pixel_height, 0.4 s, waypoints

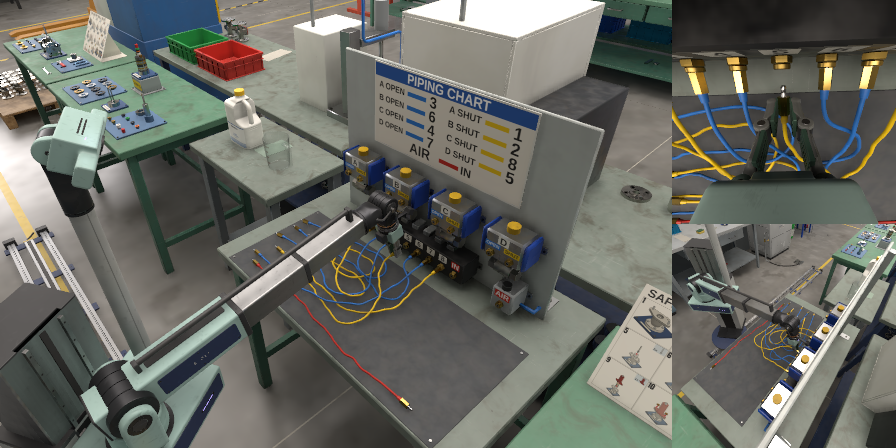R 150 1060 1233, 21 96 18, 65 0 -76, 14. Base. Camera 1125, -3 61 80, 100 4 0

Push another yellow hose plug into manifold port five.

R397247066500501500486 B500500500
